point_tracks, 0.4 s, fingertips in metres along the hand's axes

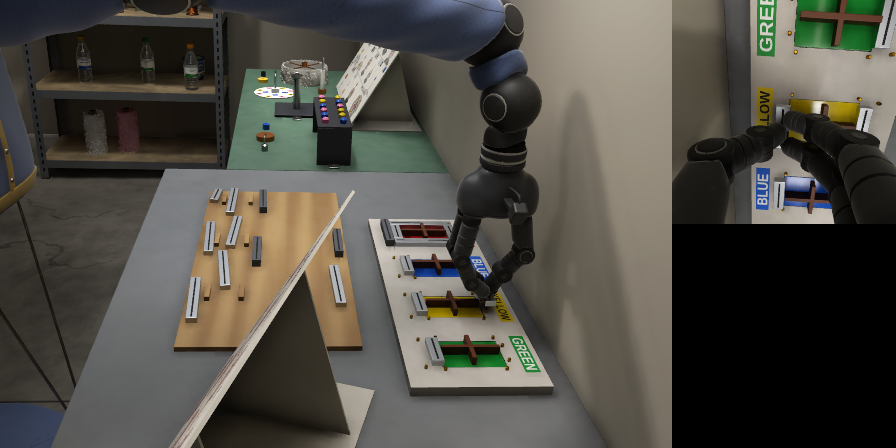R 218 81 1011, -2 90 44, -100 1 -7, 0, tips 0 -9 176, 15 8 178, -15 8 178. Base. Camera 561, 4 -90 -43
0: (495.7, 203.4, 0.958)
1: (492.2, 278.7, 1.012)
2: (478.6, 278.9, 1.010)
3 thumb: (0.000, -0.009, 0.176)
4 index: (0.015, 0.008, 0.178)
5 middle: (-0.015, 0.008, 0.178)
base: (0.000, 0.000, 0.000)

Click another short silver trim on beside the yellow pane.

0: (494.1, 208.8, 0.961)
1: (490.8, 283.6, 1.014)
2: (477.3, 283.9, 1.013)
3 thumb: (0.000, 0.005, 0.169)
4 index: (0.015, -0.002, 0.173)
5 middle: (-0.015, -0.002, 0.173)
